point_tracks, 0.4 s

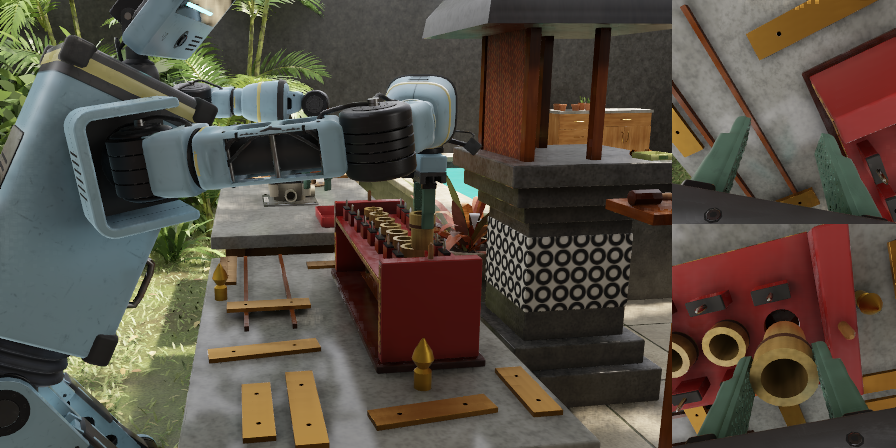R 158 -9 1183, 0 98 22, 14 22 -97, 44. L -49 -101 1698, 1 98 21, 86 10 -51, 53. Base. Camera 506, -1 -98 -22
0: (424.4, 151.8, 1.157)
1: (417.7, 214.3, 1.215)
2: (427.2, 221.8, 1.152)
10: (315.4, 137.8, 1.672)
11: (328.3, 185.0, 1.679)
12: (304.7, 183.1, 1.716)
base: (0.000, 0.000, 0.000)

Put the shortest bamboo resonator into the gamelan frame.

0: (424.0, 162.6, 1.162)
1: (418.2, 224.8, 1.215)
2: (426.3, 231.7, 1.162)
10: (315.3, 137.8, 1.672)
11: (328.2, 185.0, 1.679)
12: (304.7, 183.2, 1.716)
